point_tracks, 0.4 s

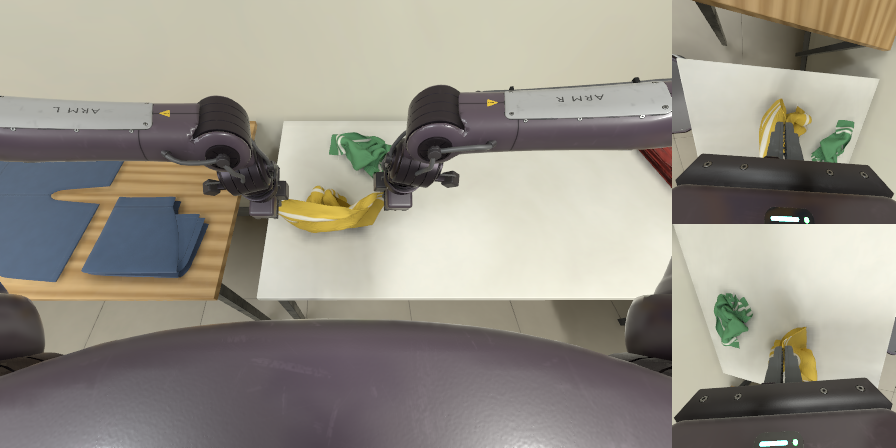R 122 -75 599, 0 9 100, 0 100 -9, 3. L -143 -55 604, 0 13 99, 0 -99 13, 2. Base. Head 0 60. Camera 1523, 0 -50 -87
0: (399.1, 177.8, 0.479)
1: (386.2, 186.9, 0.600)
2: (386.3, 196.3, 0.598)
10: (260.9, 186.1, 0.485)
11: (275.7, 195.7, 0.605)
12: (275.4, 204.5, 0.602)
base: (0.000, 0.000, 0.000)
head: (0.001, 1.048)

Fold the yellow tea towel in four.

0: (392.7, 160.1, 0.441)
1: (380.4, 163.9, 0.559)
2: (380.2, 175.2, 0.561)
10: (239.5, 165.4, 0.446)
11: (259.5, 170.3, 0.566)
12: (259.6, 181.2, 0.567)
head: (0.001, 1.051)
